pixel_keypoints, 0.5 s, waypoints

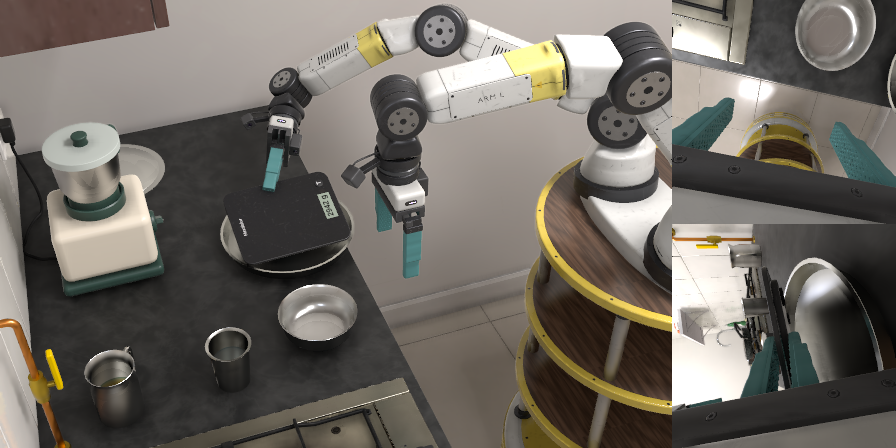R -134 -72 1791, -14 84 -53, -9 52 85, 14. L 99 35 1436, 4 77 63, -30 -60 74, 110. Camera 1160, -3 -77 -63

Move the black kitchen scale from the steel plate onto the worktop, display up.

R450336505429398511430406504 L560443500546496500574569500
